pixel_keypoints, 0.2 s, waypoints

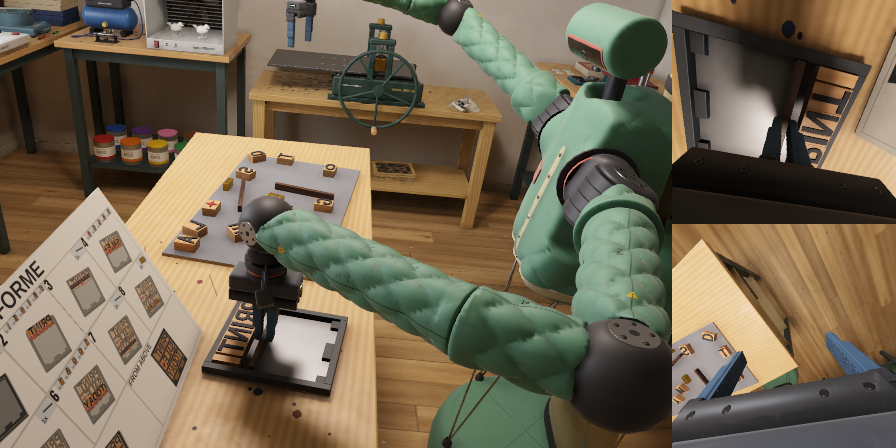R -113 -571 1755, -8 87 48, 39 -42 82, 110. L -120 182 952, -8 87 48, -98 -15 10, 9. Base. Camera 652, 8 -87 -48

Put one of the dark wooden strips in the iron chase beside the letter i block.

R465164500454230500472220500 L430571501418657500438662500 B500500500
